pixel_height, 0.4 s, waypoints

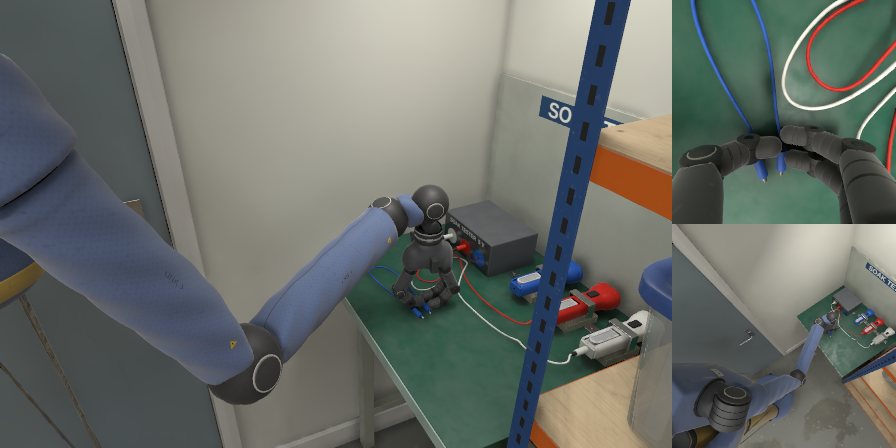R 172 745 902, 0 100 0, 98 0 18, 0, tips 0 -14 158, 15 5 160, -15 12 160. Base. Camera 748, -2 50 87, 100 5 0

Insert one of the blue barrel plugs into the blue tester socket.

R426289039504489495499t500506498i500495498m500495498 B500500500
